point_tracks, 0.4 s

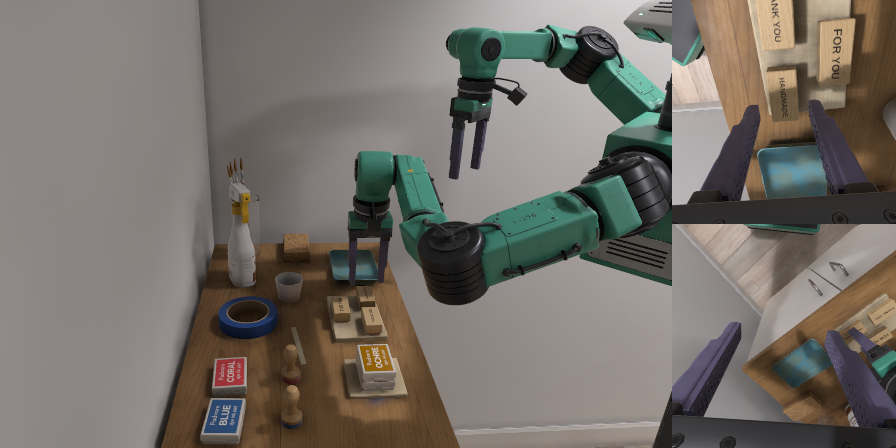R 257 -112 1074, -3 92 40, -64 29 -71, 80. L 61 105 1082, -3 89 46, -100 2 -10, 46. Camera 600, 3 -92 -40
0: (472.2, 106.1, 1.026)
1: (475.7, 161.5, 1.109)
2: (452.0, 172.2, 1.038)
10: (369.1, 222.2, 1.028)
11: (349.2, 275.9, 1.079)
12: (381.8, 275.0, 1.086)

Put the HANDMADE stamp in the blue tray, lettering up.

0: (472.3, 106.1, 1.026)
1: (475.7, 161.5, 1.109)
2: (452.0, 172.1, 1.038)
10: (368.7, 227.6, 1.031)
11: (348.8, 280.6, 1.083)
12: (380.9, 279.9, 1.089)
